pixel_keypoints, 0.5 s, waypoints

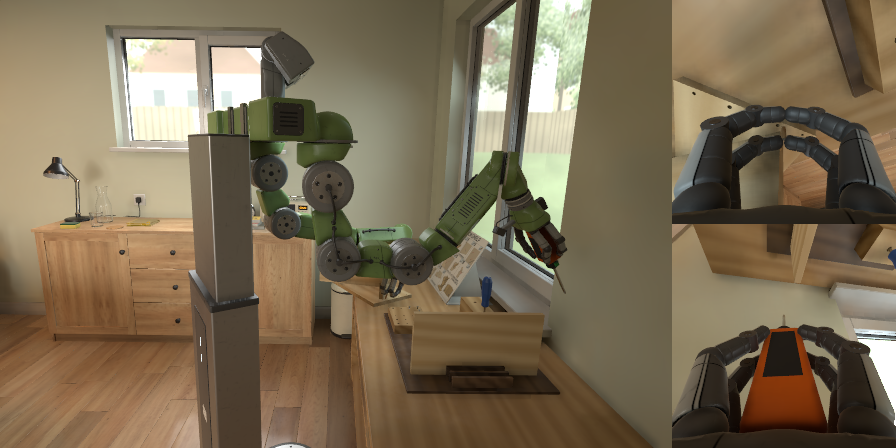R 524 72 969, 54 80 27, -17 -21 96, 29, tips 18 -23 145, 18 23 144, -18 26 146, -18 -25 146. L 218 284 1540, -13 96 26, -55 15 -82, 0, tips 18 8 130, 18 -6 130, -18 -8 131, -18 8 131. Base. Camera 1362, 1 -98 -20

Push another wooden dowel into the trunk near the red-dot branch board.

R688483500712543507702538492t499535482i502451465m503450470r503550469 L558564501552607501554605501t500499499i500502499m500504498r500496497 B500500500
